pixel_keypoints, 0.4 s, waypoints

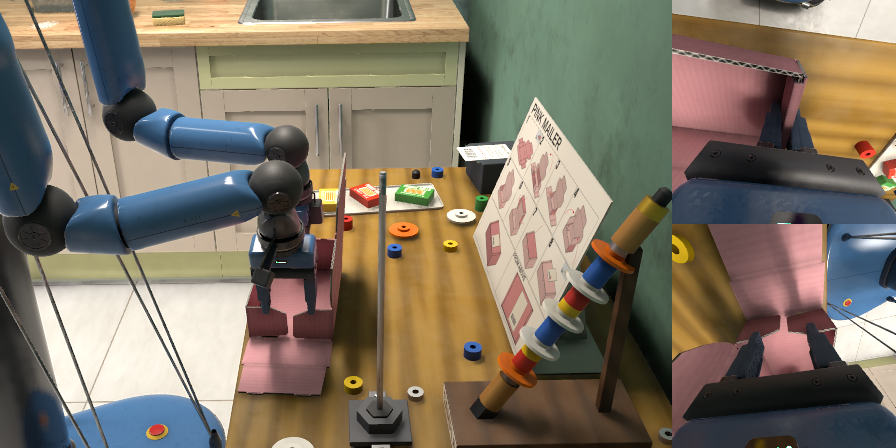R -74 124 1204, 4 78 62, -100 -1 8, 61. L -60 62 1411, 11 86 50, 8 -51 86, 13. Base. Camera 753, -2 -88 -48

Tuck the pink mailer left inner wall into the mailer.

R446535502479622502425621502 L458475505468553503467565507 B500500500
